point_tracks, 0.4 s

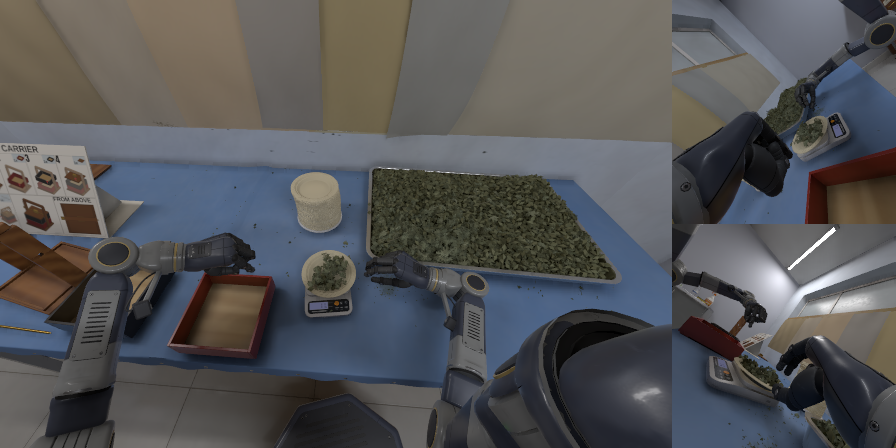R 98 137 630, -81 20 55, -52 -68 -51, 20, tips 16 31 124, 24 65 125, 6 66 124, -10 40 66, -22 39 59. L -204 105 562, 45 40 80, -85 46 24, 0, tips 21 -44 80, 17 -47 124, 6 -43 75, -10 -40 66, -22 -38 60. Base. Head -12 47. Camera 1382, 0 -68 -73
0: (416.7, 270.5, 0.564)
1: (374.9, 278.8, 0.641)
2: (368.3, 270.3, 0.620)
3: (0.016, 0.031, 0.124)
4: (0.024, 0.065, 0.125)
5: (0.006, 0.066, 0.124)
6: (-0.010, 0.040, 0.066)
7: (-0.022, 0.039, 0.059)
10: (204.3, 252.0, 0.466)
11: (246.0, 269.1, 0.565)
12: (252.5, 265.6, 0.560)
13: (0.021, -0.044, 0.080)
14: (0.017, -0.047, 0.124)
15: (0.006, -0.043, 0.075)
16: (-0.010, -0.040, 0.066)
17: (-0.022, -0.038, 0.060)
base: (0.000, 0.000, 0.000)
head: (-0.209, 0.819)

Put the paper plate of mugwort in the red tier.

0: (407.5, 274.3, 0.584)
1: (368.7, 282.7, 0.662)
2: (360.9, 273.3, 0.639)
3: (0.015, 0.027, 0.124)
4: (0.024, 0.067, 0.125)
5: (0.006, 0.068, 0.125)
6: (-0.010, 0.040, 0.067)
7: (-0.021, 0.039, 0.060)
10: (204.2, 252.1, 0.466)
11: (246.0, 269.1, 0.565)
12: (252.4, 265.6, 0.560)
13: (0.022, -0.044, 0.080)
14: (0.017, -0.047, 0.125)
15: (0.006, -0.043, 0.074)
